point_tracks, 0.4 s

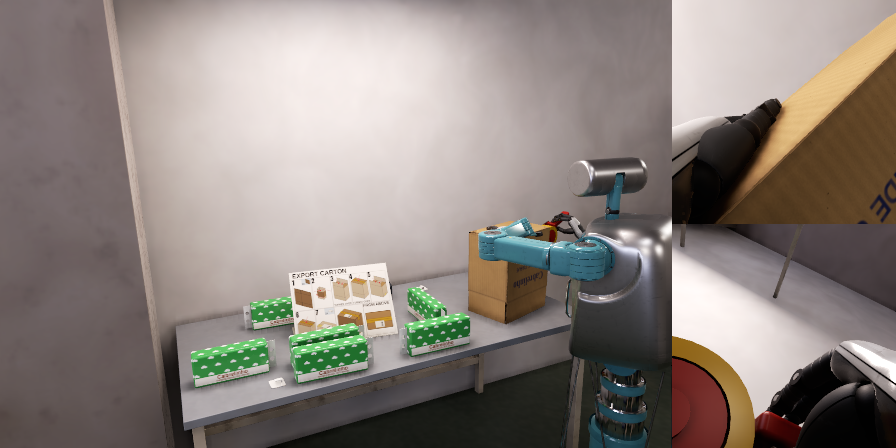R 1070 -4 2213, -66 -12 74, -14 -95 -28, 16, tips 11 28 124, 23 57 124, 6 61 126. L 710 99 1934, 5 77 64, 25 61 -75, 31, tips 56 -104 74, 27 -144 96, 4 -155 100. Base. Camera 1607, -5 -98 -21
0: (579.8, 225.1, 2.124)
1: (553.8, 225.6, 2.218)
2: (553.8, 218.6, 2.208)
3: (0.011, 0.028, 0.124)
4: (0.023, 0.057, 0.124)
5: (0.006, 0.061, 0.126)
10: (506.6, 224.7, 1.857)
11: (504.3, 250.0, 1.915)
12: (498.1, 242.3, 1.953)
13: (0.056, -0.104, 0.074)
14: (0.027, -0.144, 0.096)
15: (0.004, -0.155, 0.100)
base: (0.000, 0.000, 0.000)

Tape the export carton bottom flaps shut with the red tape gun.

0: (579.5, 225.5, 2.124)
1: (553.5, 224.5, 2.216)
2: (553.5, 220.4, 2.211)
3: (0.022, 0.054, 0.115)
4: (0.022, 0.047, 0.120)
5: (0.005, 0.049, 0.121)
10: (506.4, 227.0, 1.860)
11: (504.4, 252.7, 1.915)
12: (498.0, 244.8, 1.955)
13: (0.057, -0.103, 0.076)
14: (0.027, -0.146, 0.090)
15: (0.004, -0.154, 0.102)
